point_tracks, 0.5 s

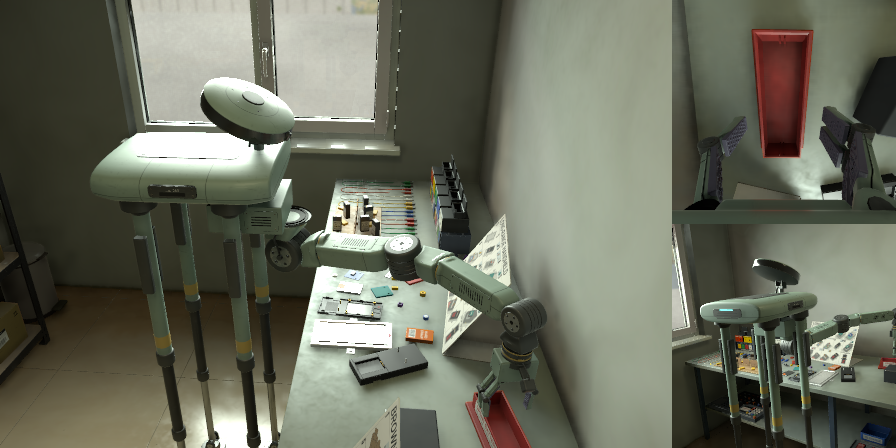R 385 410 1238, -1 89 46, -99 4 -9, 92. Base. Camera 1809, 0 -89 -46
0: (513.0, 363.1, 1.183)
1: (528.2, 402.1, 1.243)
2: (480.8, 405.5, 1.233)
base: (0.000, 0.000, 0.000)

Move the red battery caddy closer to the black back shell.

0: (513.1, 366.3, 1.185)
1: (528.7, 405.1, 1.245)
2: (481.3, 408.7, 1.235)
